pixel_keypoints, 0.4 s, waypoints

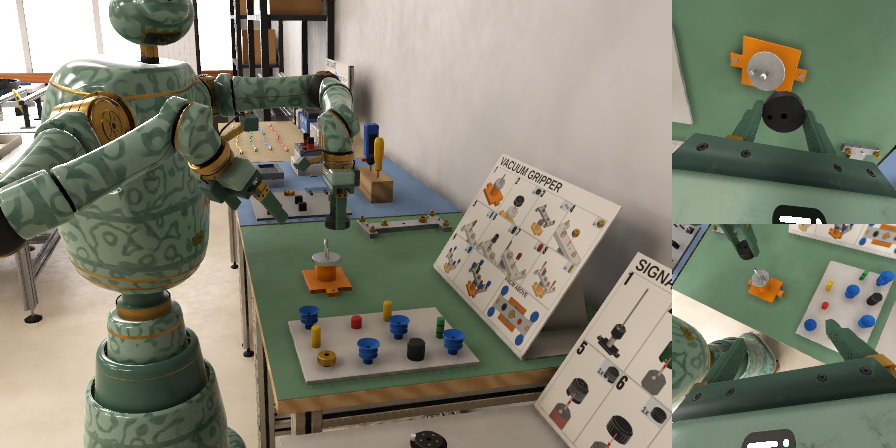R -137 -26 1073, 42 57 71, 75 21 -62, 110. L 4 -10 1368, -1 95 32, -20 -32 93, 55. Base. Camera 555, 0 -95 -32

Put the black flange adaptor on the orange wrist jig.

R382410500396465500446488500 L503415469504490467501504471 B500500500
